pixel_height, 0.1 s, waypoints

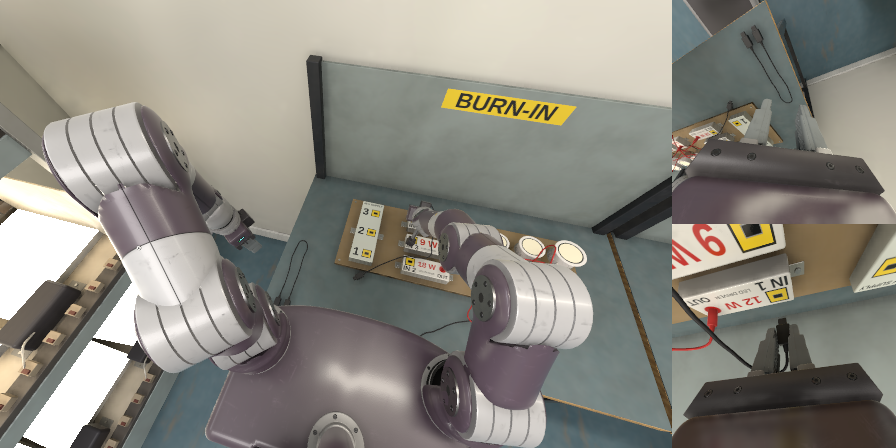R 301 773 551, 21 71 67, -95 0 30, 18. L -230 627 346, 16 98 13, -65 0 76, 36. Base. Camera 892, 0 84 54, 100 0 0

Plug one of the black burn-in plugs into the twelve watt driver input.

R418214097500496500482 L250241264500499501500 B500500500
